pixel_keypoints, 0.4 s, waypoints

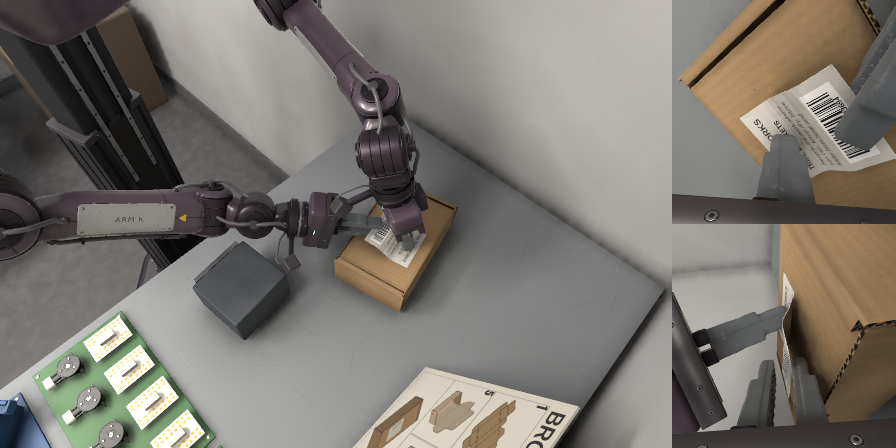R 67 4 783, 98 10 18, -20 53 83, 13. L 125 32 771, 28 65 71, -22 -67 71, 0. Base. Camera 749, -2 -54 -84

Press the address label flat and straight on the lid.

R459479505528482506523497505 L556457504566520507571535502 B501500500
